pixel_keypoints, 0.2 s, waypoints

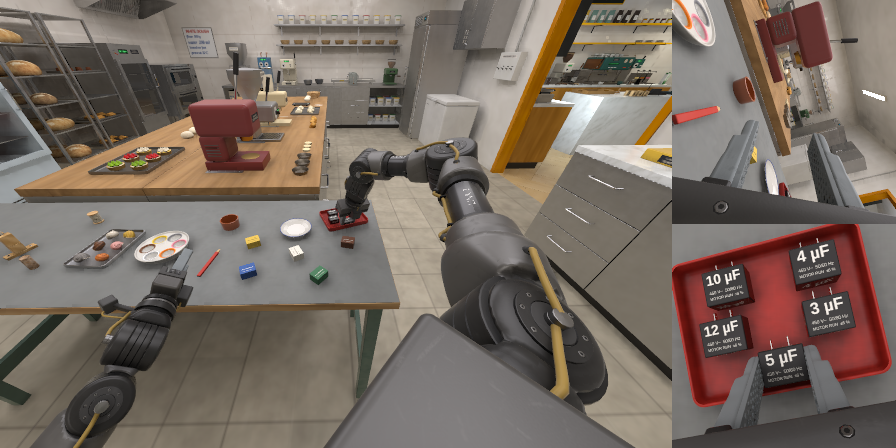R 46 -14 900, -14 53 84, 93 -21 29, 37. L -379 93 574, -12 -58 80, 50 -74 -46, 46. Camera 1391, 0 -81 -59

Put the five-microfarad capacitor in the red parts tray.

R517466500503496497518490502 L326615501351541501346567501
